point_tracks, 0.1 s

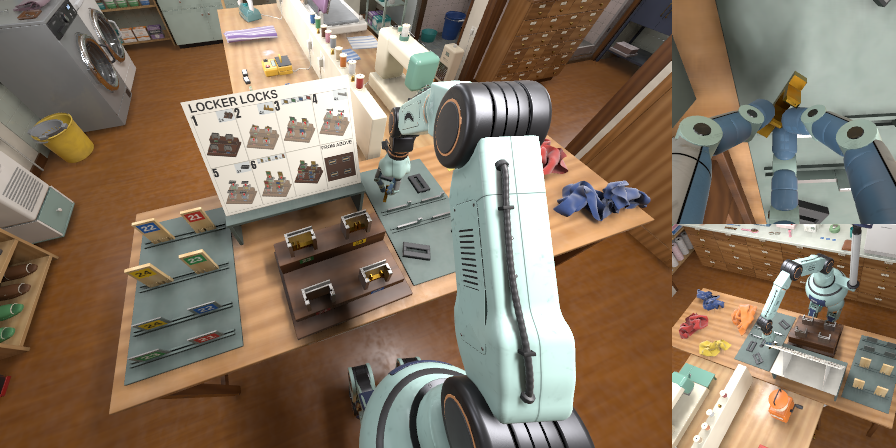R 178 -117 847, 0 57 82, 96 23 -16, 5, tips 0 -16 150, 6 4 146, -6 4 146. Base. Camera 715, 0 -56 -83
0: (394.5, 161.0, 0.748)
1: (384.0, 187.6, 0.849)
2: (391.3, 189.1, 0.845)
3: (0.000, -0.016, 0.150)
4: (0.006, 0.004, 0.146)
5: (-0.006, 0.004, 0.146)
base: (0.000, 0.000, 0.000)

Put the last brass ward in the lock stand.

0: (392.9, 154.7, 0.699)
1: (383.1, 184.6, 0.797)
2: (389.5, 184.9, 0.796)
3: (0.000, -0.007, 0.146)
4: (0.000, -0.003, 0.141)
5: (0.000, 0.000, 0.141)
